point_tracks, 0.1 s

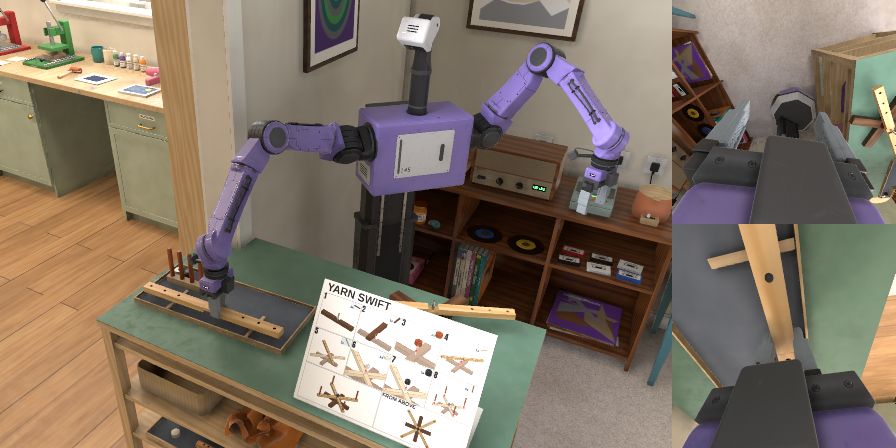R -327 240 1620, -3 87 49, -43 44 -79, 27. L 754 -57 1701, -3 87 49, -78 29 -56, 94. Base. Camera 1075, 3 -87 -50
0: (215.4, 273.4, 1.561)
1: (223.4, 304.0, 1.639)
2: (213.5, 313.3, 1.602)
10: (601.4, 166.2, 1.641)
11: (580.3, 208.8, 1.669)
12: (600.9, 198.4, 1.732)
base: (0.000, 0.000, 0.000)

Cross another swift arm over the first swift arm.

0: (214.2, 250.8, 1.525)
1: (221.3, 284.2, 1.599)
2: (213.5, 291.1, 1.571)
10: (601.7, 166.2, 1.642)
11: (580.6, 208.8, 1.670)
12: (601.2, 198.4, 1.733)
